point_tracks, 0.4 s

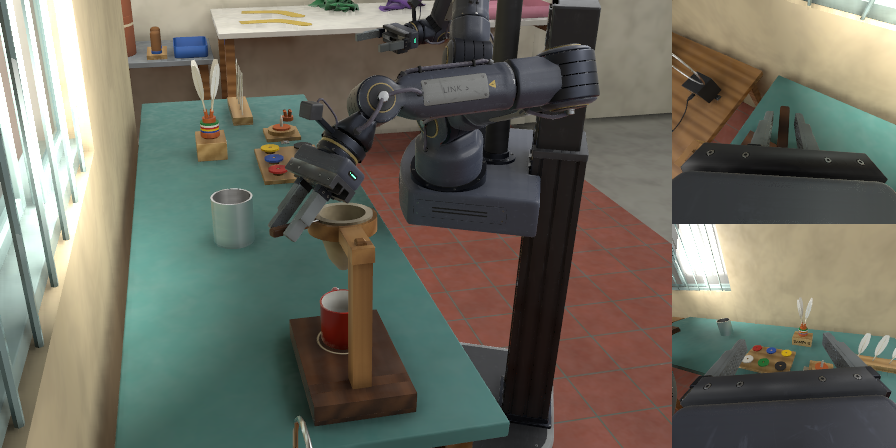R 96 -498 2054, -87 27 -41, -49 -43 76, 110. L -71 5 1053, -56 81 -15, -60 -28 75, 30. Base. Camera 714, 0 -90 -43
0: (406.5, 33.8, 2.103)
1: (382.8, 47.2, 2.004)
2: (357.9, 35.6, 2.103)
10: (332.9, 158.1, 1.071)
11: (275.1, 221.5, 1.071)
12: (294.6, 231.4, 1.034)
base: (0.000, 0.000, 0.000)

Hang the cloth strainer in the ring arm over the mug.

10: (340.0, 146.4, 1.072)
11: (280.6, 208.8, 1.075)
12: (303.5, 219.9, 1.032)
